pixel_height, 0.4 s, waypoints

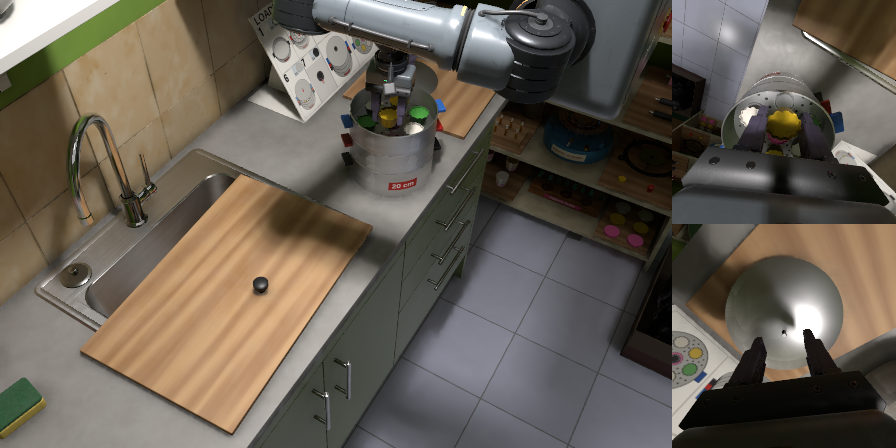R 168 1054 1547, 0 100 0, 55 0 -84, 53. L 103 919 1143, 0 100 0, -96 0 28, 44. Base. Camera 1138, -1 74 67, 100 1 0

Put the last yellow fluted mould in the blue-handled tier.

R401065066500500500469 L386128181501501501490 B500500500
